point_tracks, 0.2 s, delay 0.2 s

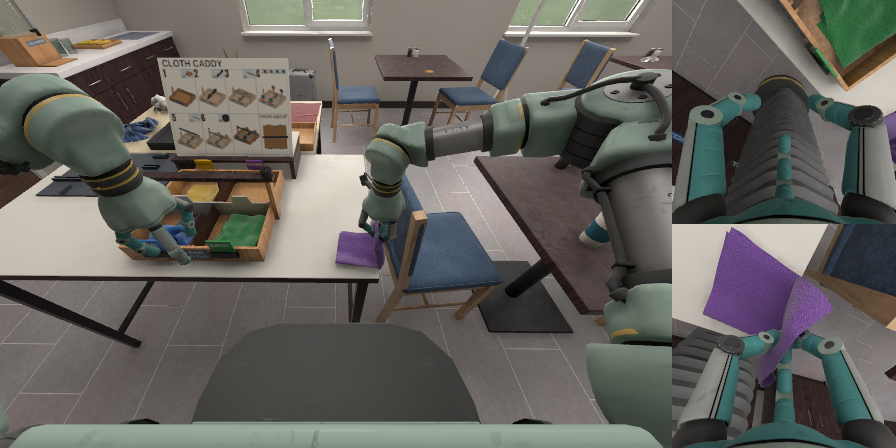R 113 26 589, 5 67 74, 99 3 -10, 0, tips 0 -11 145, 5 3 142, -6 4 142. L -308 43 436, 0 67 74, 27 -72 64, 61, tips 0 38 146, 33 -19 146, -33 -19 146. Base. Head 0 48. Camera 538, 0 -67 -75
0: (383.3, 198.3, 0.500)
1: (374.7, 232.9, 0.590)
2: (382.5, 233.1, 0.588)
3: (0.000, -0.011, 0.145)
4: (0.005, 0.003, 0.142)
5: (-0.006, 0.004, 0.142)
10: (133.4, 198.4, 0.347)
11: (188.8, 229.7, 0.462)
12: (158.5, 262.5, 0.410)
13: (0.000, 0.038, 0.146)
14: (0.033, -0.019, 0.146)
15: (-0.033, -0.019, 0.146)
base: (0.000, 0.000, 0.000)
head: (0.000, 0.837)

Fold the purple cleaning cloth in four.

0: (362.2, 202.0, 0.514)
1: (363.3, 235.7, 0.602)
2: (373.3, 235.0, 0.596)
3: (0.000, 0.005, 0.135)
4: (-0.012, -0.007, 0.129)
5: (0.012, -0.007, 0.129)
10: (133.6, 198.3, 0.347)
11: (189.0, 229.6, 0.462)
12: (158.5, 262.5, 0.410)
13: (0.000, 0.039, 0.147)
15: (-0.033, -0.018, 0.146)
